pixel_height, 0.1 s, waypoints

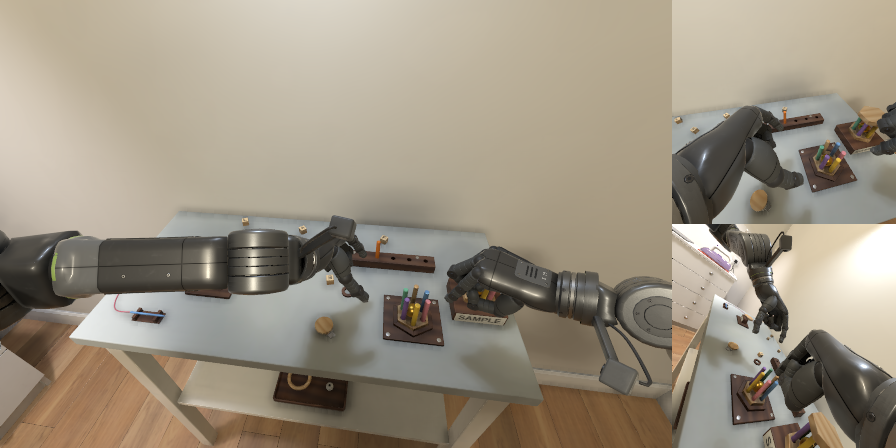R 176 398 292, -48 82 31, -69 -57 44, 0, tips 21 44 80, 17 47 124, 6 44 74, -9 33 67, -22 38 60. L 36 400 347, 58 81 2, -5 5 -100, 52, tips 15 -1 125, 15 -92 125, 6 -43 74, -10 -40 66, -22 -40 59. Base. Head 8 31. Camera 526, -1 64 77, 100 2 0

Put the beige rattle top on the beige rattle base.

R452293129501500500500t500500500i500500500m500500501r499500500l500500500 L317262122499476500501t500500500i500500501m500500500r500500499l500500500 B500500500 E497497
